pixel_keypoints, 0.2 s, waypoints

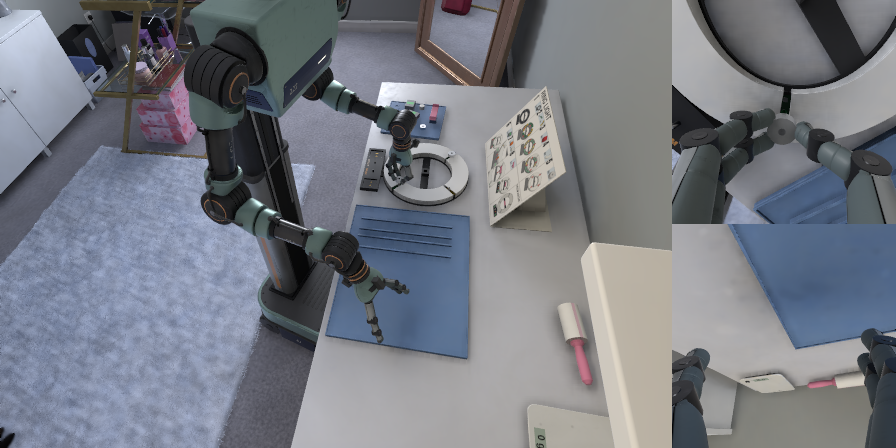R 140 227 1078, 55 70 45, 46 -71 54, 126, tips 0 -75 146, 12 74 147, -12 74 147. L 225 -163 1489, 7 62 78, 61 59 -53, 15, tips 0 17 145, 12 -15 146, -12 -15 146. Base. Camera 1121, -8 -63 -77

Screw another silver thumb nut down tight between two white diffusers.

R529585500542666500564596500t500500500i500500500m500500500 L564393501563433504560428498t500490496i500508497m500508497 B500500500
